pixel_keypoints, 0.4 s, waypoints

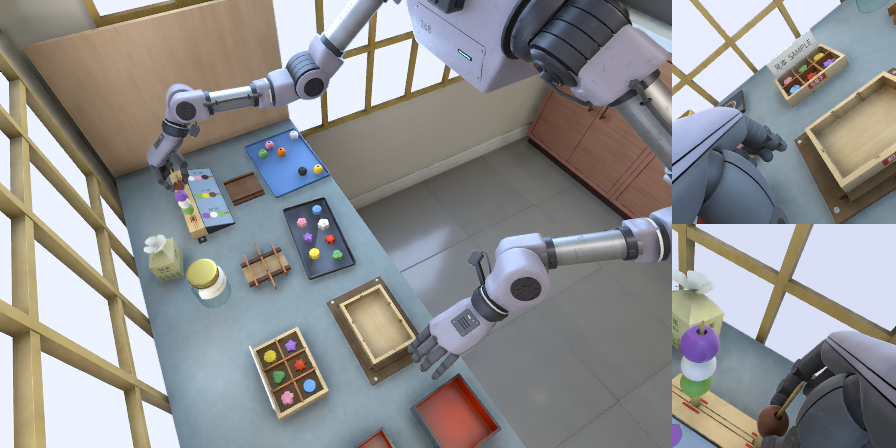R -435 -111 1027, 14 73 67, -84 45 -31, 13, tips 14 26 124, 22 63 125, 5 45 63, -12 43 55, -28 40 51. L 207 231 752, 2 59 81, 88 -39 26, 96, tips 15 12 123, 26 -105 124, 5 -106 125, -16 -106 122, -40 -102 103. Base. Camera 1654, -2 -59 -81

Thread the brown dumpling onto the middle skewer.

R323386509346439506339444510t502513497i499489497r500500500l500500500 L616636500t500500500 B500500500
